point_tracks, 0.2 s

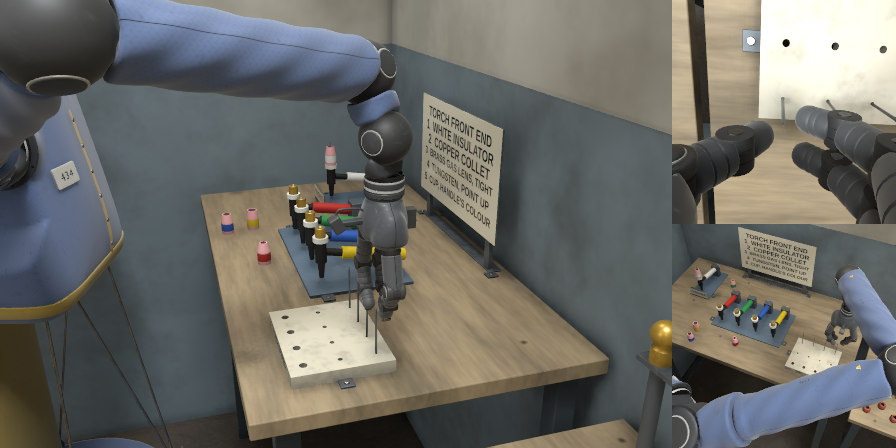R 71 121 1024, 1 92 39, -25 -37 89, 14, tips 0 -19 177, 15 18 178, -15 17 178. Base. Camera 611, -2 -93 -37
0: (382.1, 229.8, 0.977)
1: (384.0, 305.7, 1.009)
2: (377.1, 295.1, 1.039)
3: (0.000, -0.019, 0.177)
4: (0.015, 0.018, 0.178)
5: (-0.015, 0.017, 0.178)
base: (0.000, 0.000, 0.000)

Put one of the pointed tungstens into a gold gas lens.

0: (381.5, 240.8, 0.984)
1: (382.9, 314.0, 1.020)
2: (378.1, 306.5, 1.041)
3: (0.000, -0.014, 0.177)
4: (0.015, 0.013, 0.178)
5: (-0.015, 0.012, 0.178)
